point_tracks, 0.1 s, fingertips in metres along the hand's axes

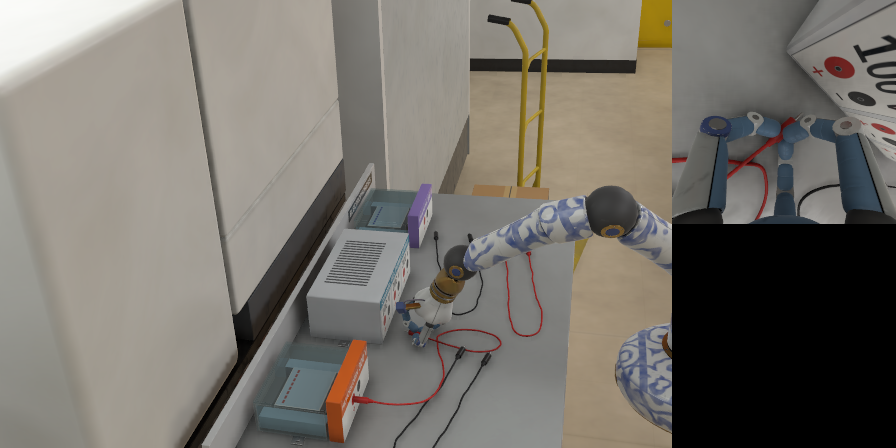R 179 251 1872, -32 68 66, 12 -66 74, 7, tips 0 -13 131, 7 4 126, -10 8 132. Base. Camera 1109, -7 -88 -47
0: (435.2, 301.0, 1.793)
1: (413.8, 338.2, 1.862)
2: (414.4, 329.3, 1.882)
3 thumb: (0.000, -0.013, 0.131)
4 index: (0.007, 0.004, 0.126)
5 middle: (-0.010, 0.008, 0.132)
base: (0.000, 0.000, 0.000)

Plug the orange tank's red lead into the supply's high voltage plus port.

0: (435.1, 299.2, 1.791)
1: (413.8, 335.5, 1.863)
2: (414.2, 328.8, 1.878)
3 thumb: (0.000, -0.007, 0.127)
4 index: (0.008, 0.005, 0.131)
5 middle: (-0.002, -0.001, 0.124)
